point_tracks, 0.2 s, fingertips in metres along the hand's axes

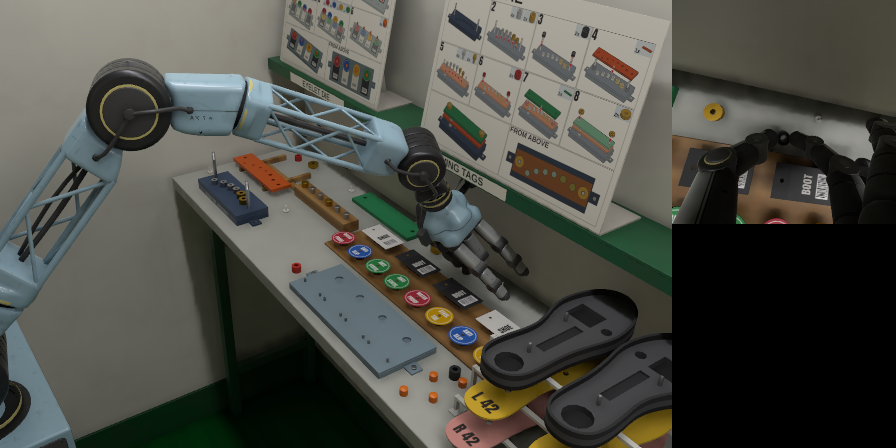R 248 73 1322, 41 65 64, 64 30 -71, 14, tips 0 -20 176, 30 110 168, 0 17 178, -30 111 168. Base. Camera 783, -1 -86 -51
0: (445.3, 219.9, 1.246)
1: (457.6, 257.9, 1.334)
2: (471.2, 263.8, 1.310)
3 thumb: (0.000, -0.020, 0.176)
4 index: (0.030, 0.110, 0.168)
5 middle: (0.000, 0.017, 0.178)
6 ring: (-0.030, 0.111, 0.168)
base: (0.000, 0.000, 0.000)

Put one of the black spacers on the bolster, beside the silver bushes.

0: (419.0, 222.3, 1.244)
1: (442.5, 255.9, 1.329)
2: (450.4, 259.3, 1.314)
3 thumb: (0.000, -0.016, 0.175)
5 middle: (0.000, 0.010, 0.176)
6 ring: (-0.030, 0.110, 0.168)
